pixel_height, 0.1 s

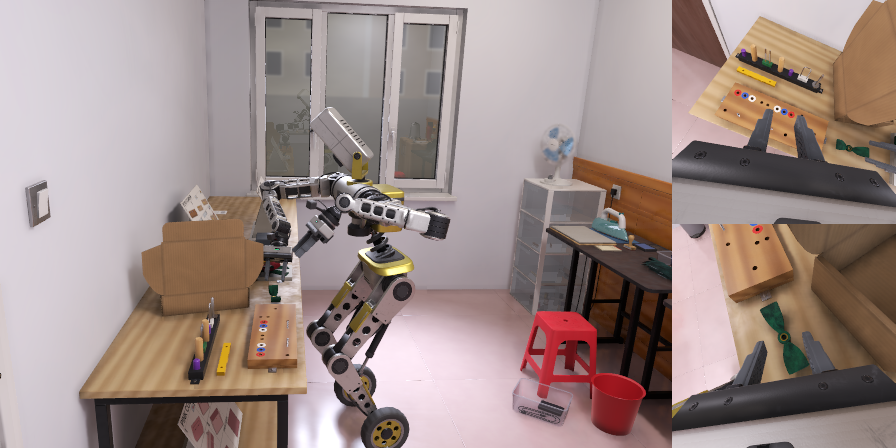R -208 728 1895, -5 76 -65, -100 0 7, 51. L -102 519 1581, -67 71 -20, -28 1 96, 31. Base. Camera 800, 1 26 97, 100 -3 0

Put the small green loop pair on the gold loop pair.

R274278068500499500500 L297250282 B500500500
